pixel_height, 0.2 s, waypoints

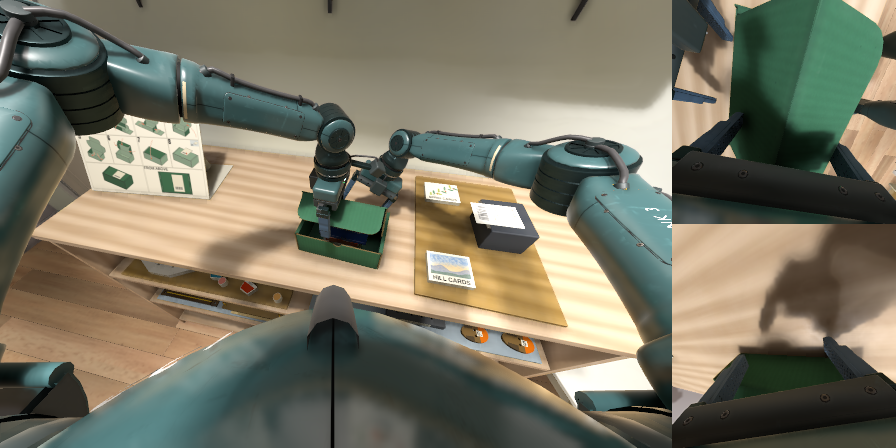R 79 466 478, -40 91 0, 88 39 -27, 105. L -7 385 363, 0 100 3, -27 3 -96, 109. Base. Head -1 49. Camera 514, 0 76 65, 100 0 0

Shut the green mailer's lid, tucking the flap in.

R360207047501502500500 L330209146479502507498 B500500500
